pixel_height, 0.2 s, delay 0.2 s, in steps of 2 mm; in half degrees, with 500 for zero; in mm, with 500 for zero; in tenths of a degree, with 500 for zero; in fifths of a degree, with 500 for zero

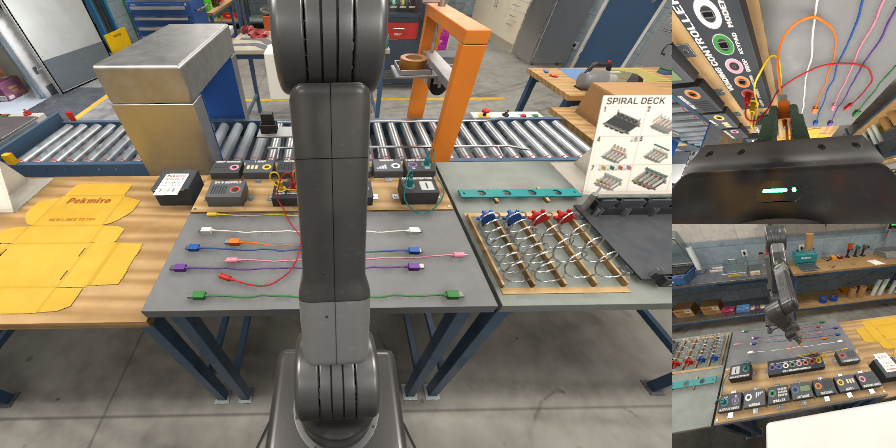R -71 454 630, -47 88 -1, 2 0 -100, 17. Base. Head 0 45. Camera 1452, 0 71 71, 100 0 0

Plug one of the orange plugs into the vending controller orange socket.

R306169486500500522483
